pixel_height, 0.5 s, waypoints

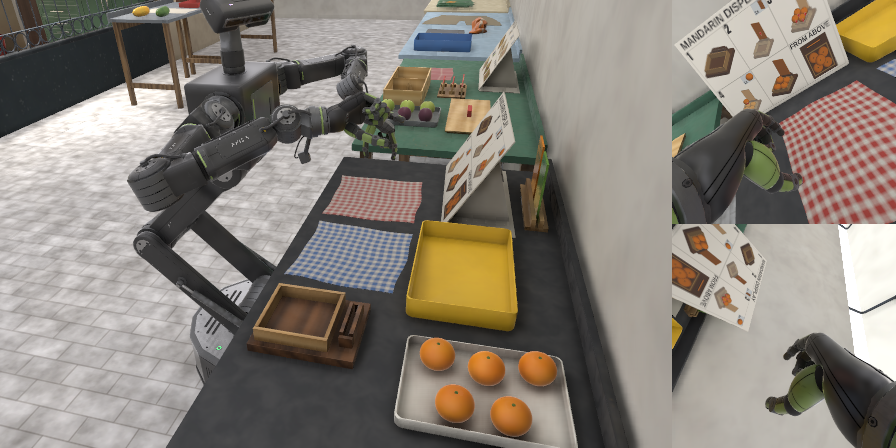R 109 377 1027, 88 19 -44, 48 -31 82, 44, tips 15 6 125, 15 87 125, 6 43 75, -10 40 67, -21 39 60. L 123 614 1452, -4 99 -17, -97 0 22, 45, tips 15 -6 124, 15 -88 126, 6 -44 75, -10 -40 66, -22 -39 60. Base. Camera 711, -1 51 86, 100 2 0

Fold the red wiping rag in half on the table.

R379099368421455442500t500500500i500500500m500500500r500500500l500500500 L379154097500500500499t500500500i500500499m500500500r500500500l500500500 B500500500
